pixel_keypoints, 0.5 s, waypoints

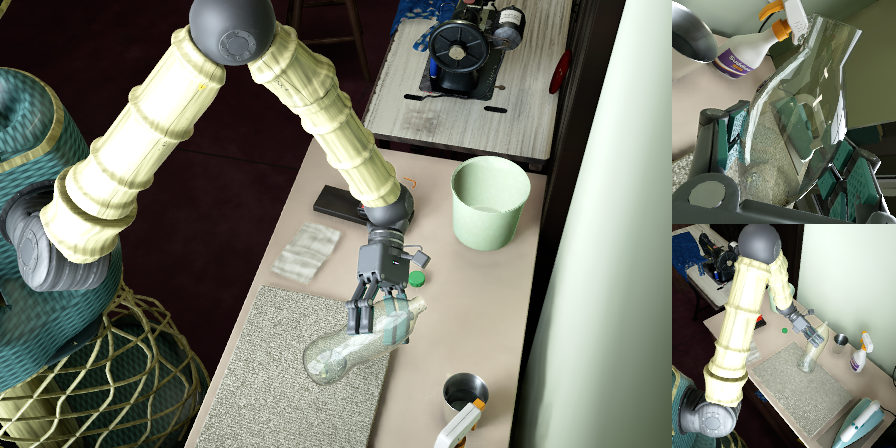R 72 182 1374, -10 94 -32, -71 -29 -64, 78. Camera 1351, -4 -65 -76

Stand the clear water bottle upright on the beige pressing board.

R527516517554617507505612529
